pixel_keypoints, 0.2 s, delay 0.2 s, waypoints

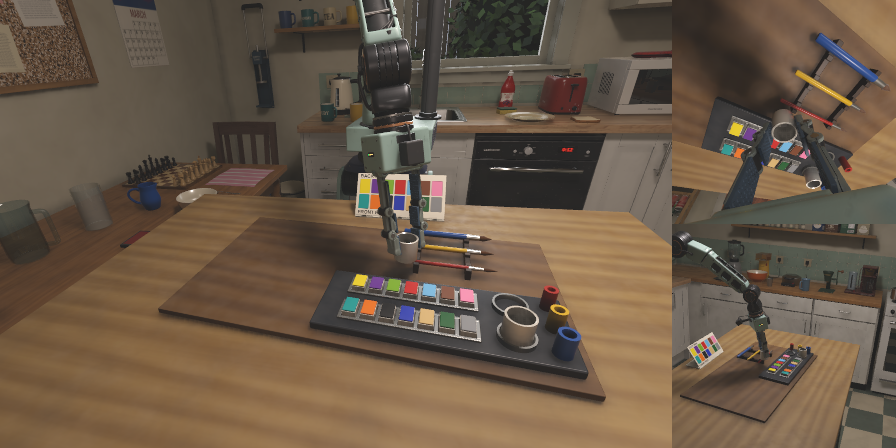R 121 25 595, 15 96 24, 89 -24 39, 38. Base. Camera 383, -4 -89 -45

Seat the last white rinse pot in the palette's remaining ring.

R592421430594534444603529420 B500500500
